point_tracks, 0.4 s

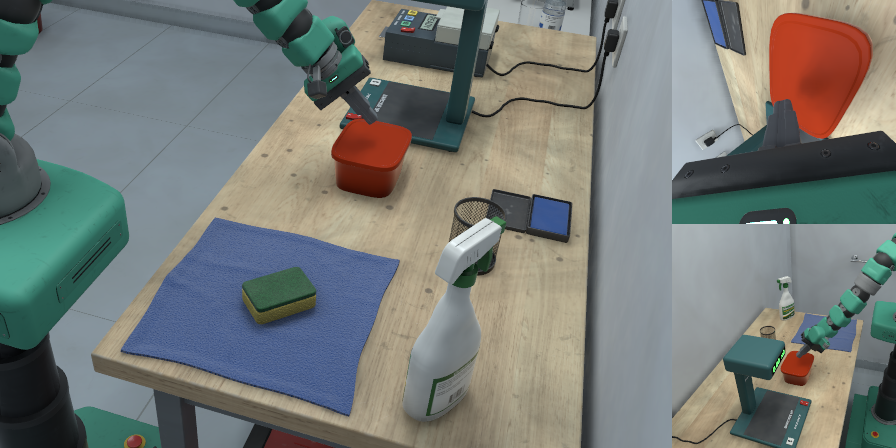R 60 -195 1301, 62 61 49, -78 53 32, 0. Camera 747, 6 -80 -60
0: (327.1, 66.5, 1.242)
1: (373.0, 111.3, 1.298)
2: (364.1, 117.7, 1.304)

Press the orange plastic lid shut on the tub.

0: (340.0, 67.2, 1.232)
1: (379.6, 114.9, 1.297)
2: (369.9, 120.8, 1.302)
